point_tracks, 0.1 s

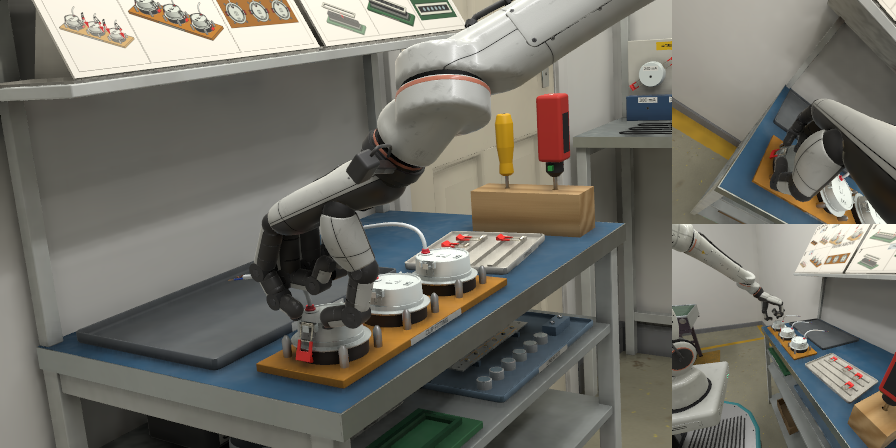R -23 106 971, 0 96 28, -82 -16 54, 11, tips 25 44 155, 25 90 157, 9 61 105, -14 57 94, -30 56 85. Base. Camera 372, -9 -97 -22
0: (312.4, 214.3, 0.938)
1: (324.7, 326.0, 0.963)
2: (301.4, 319.8, 0.979)
3: (0.025, 0.044, 0.155)
4: (0.025, 0.090, 0.157)
5: (0.009, 0.061, 0.105)
6: (-0.014, 0.057, 0.094)
7: (-0.030, 0.056, 0.085)
base: (0.000, 0.000, 0.000)

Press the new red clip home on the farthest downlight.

0: (322.4, 212.8, 0.943)
1: (330.8, 325.0, 0.965)
2: (307.6, 318.4, 0.982)
3: (0.025, 0.043, 0.155)
4: (0.025, 0.089, 0.156)
5: (0.009, 0.062, 0.105)
